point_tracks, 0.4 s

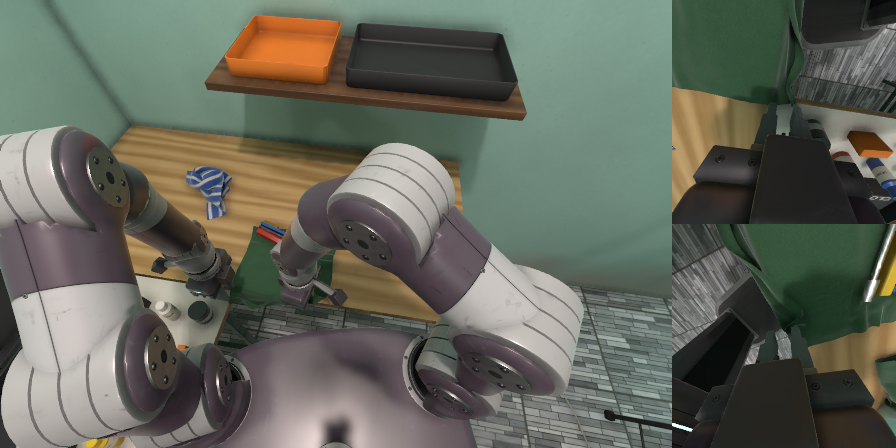R -72 174 682, -1 56 83, 34 -78 53, 22. L -263 156 693, 1 57 82, -17 81 -56, 22. Base. Head -6 56. Camera 1460, 0 -56 -83
0: (299.6, 276.7, 0.582)
1: (300.6, 306.0, 0.671)
2: (307.7, 289.5, 0.693)
10: (204.8, 266.4, 0.594)
11: (220.2, 297.4, 0.681)
12: (227.0, 280.8, 0.705)
base: (0.000, 0.000, 0.000)
head: (-0.099, 0.980)

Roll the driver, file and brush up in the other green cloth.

0: (300.0, 264.5, 0.580)
1: (300.4, 296.7, 0.667)
2: (308.8, 277.4, 0.693)
10: (207.8, 254.2, 0.594)
11: (221.8, 288.1, 0.679)
12: (229.8, 268.7, 0.707)
head: (-0.097, 0.979)
